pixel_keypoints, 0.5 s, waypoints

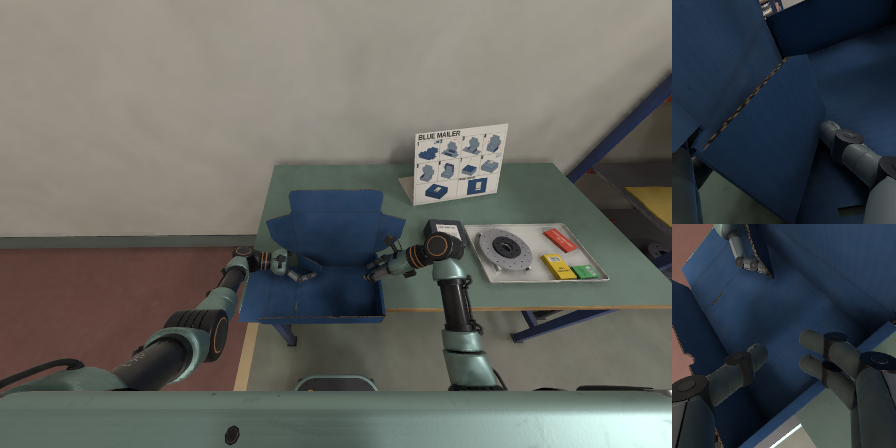R 105 148 686, -65 39 66, 55 -36 76, 25, tips 0 -22 145, 12 21 147, -12 20 146. L -81 142 801, 96 10 25, -3 96 -26, 61, tips 0 37 145, 12 -41 147, -12 -41 147. Base. Head 0 52. Camera 1544, 0 -62 -78

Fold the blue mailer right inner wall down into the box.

R544559591513591550513570556t500499500i500500500m500501500 L442557502476581500477539506t500518501i500500500m500500500 B500500500 E499500
